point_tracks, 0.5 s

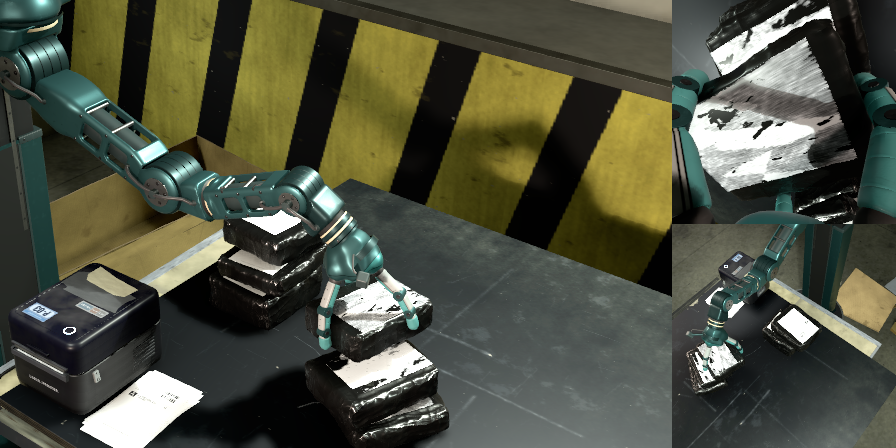R 43 157 1583, 15 90 41, -93 -1 37, 148, tips 0 -86 151, 68 40 153, -83 48 144. Camera 1909, 4 -86 -51
0: (350.7, 254.0, 1.534)
1: (410.0, 321.1, 1.552)
2: (314.3, 316.0, 1.614)
3: (0.000, -0.086, 0.151)
4: (0.068, 0.040, 0.153)
5: (-0.083, 0.048, 0.144)

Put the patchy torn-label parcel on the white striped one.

0: (349.8, 280.3, 1.495)
1: (408.4, 351.2, 1.504)
2: (316.6, 343.0, 1.576)
3: (-0.002, -0.058, 0.156)
4: (0.055, 0.029, 0.156)
5: (-0.060, 0.022, 0.153)
